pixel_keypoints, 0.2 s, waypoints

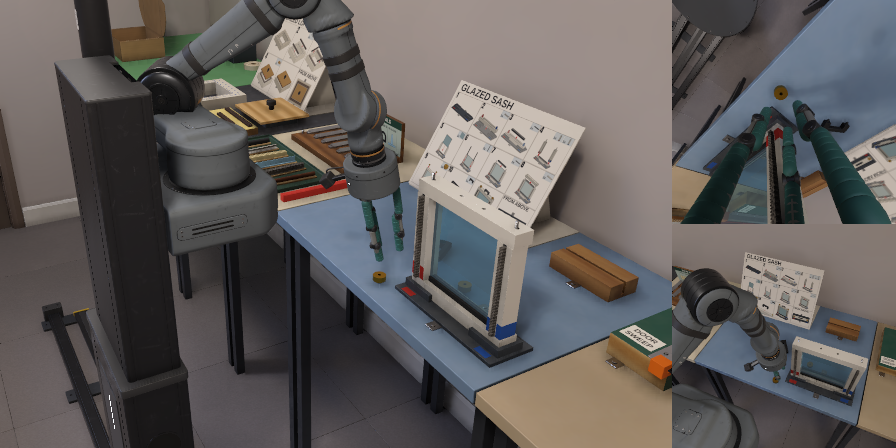R 98 44 1417, 18 83 53, -49 -39 78, 40. Base. Camera 769, 1 -89 -45

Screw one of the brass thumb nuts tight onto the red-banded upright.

R540459504555546503539527503
